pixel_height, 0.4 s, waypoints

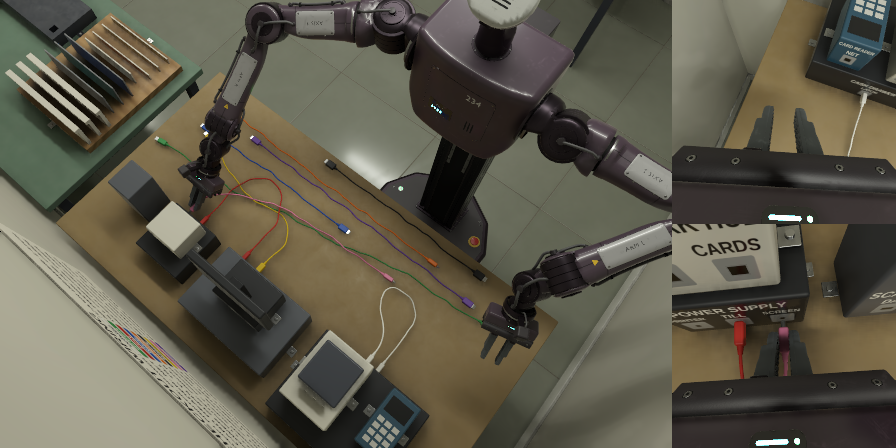R -432 1437 613, -42 77 -49, -76 0 65, 11. L 337 1252 156, -28 76 -59, -91 -1 42, 23. Base. Camera 1475, -1 93 36, 100 1 0

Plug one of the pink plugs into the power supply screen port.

R192206038500500500489 L491355223 B500500500
